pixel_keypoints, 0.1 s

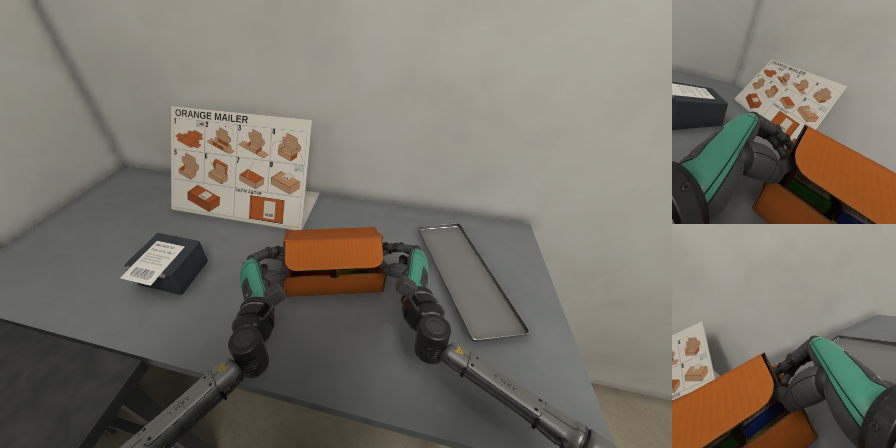R 103 61 646, -59 -22 78, 67 -67 32, 9, tips 23 28 124, 25 57 127, 7 48 124, -10 43 56, -22 42 51. L -113 75 638, 48 -25 84, 76 60 -25, 7, tips 20 -35 124, 25 -61 127, 8 -54 126, -10 -43 56, -22 -42 51. Base. Head -2 40. Camera 1424, 0 -75 -67

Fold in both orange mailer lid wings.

R588568504538550500547532504t498499499i500504500m500502500r500500500l501499500 L410582504454555502448546500t498480492i496519493m498513494r500500500l500500500 B500500500 E500500
